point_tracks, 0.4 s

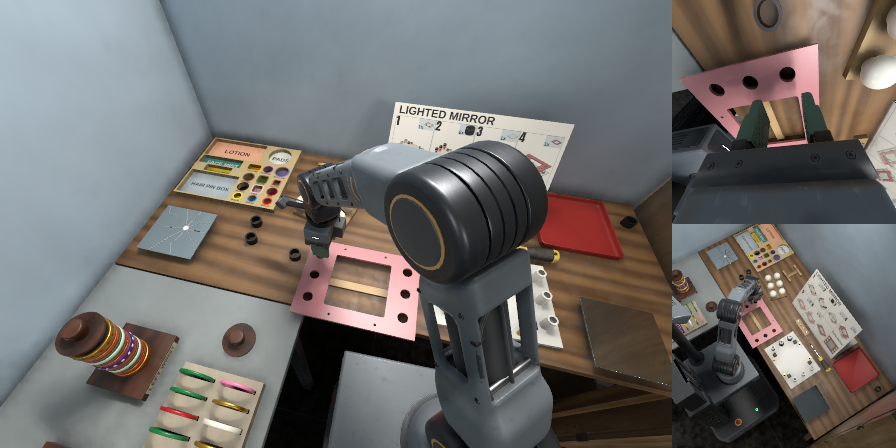R -28 45 707, 0 61 79, 28 -76 59, 42. Base. Head 11 52. Camera 1463, 0 -61 -79
0: (321.2, 208.7, 0.613)
1: (319.2, 252.8, 0.689)
2: (327.1, 231.8, 0.726)
base: (0.000, 0.000, 0.000)
head: (0.196, 0.915)

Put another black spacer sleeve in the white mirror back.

0: (287.0, 212.0, 0.648)
1: (288.3, 253.6, 0.724)
2: (297.3, 233.5, 0.761)
